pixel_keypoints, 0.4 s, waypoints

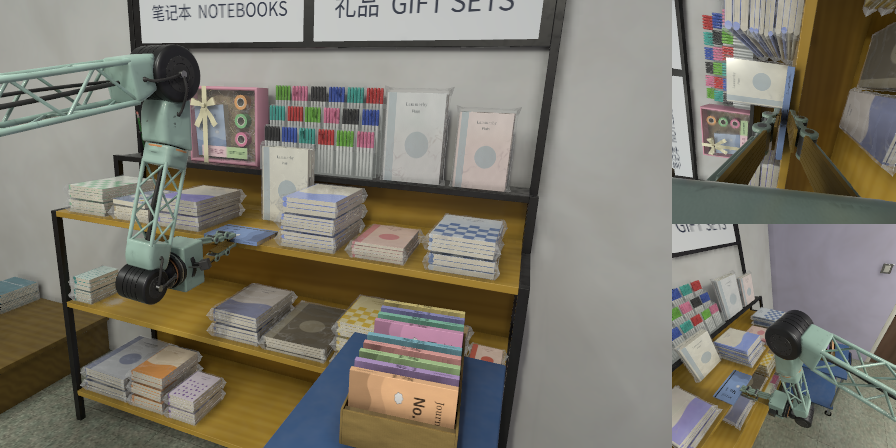R -319 49 1384, 37 -26 89, -3 96 29, 15. Base. Camera 590, 4 -97 -26

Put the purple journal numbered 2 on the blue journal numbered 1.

R363545493389514492389537495 B500500500
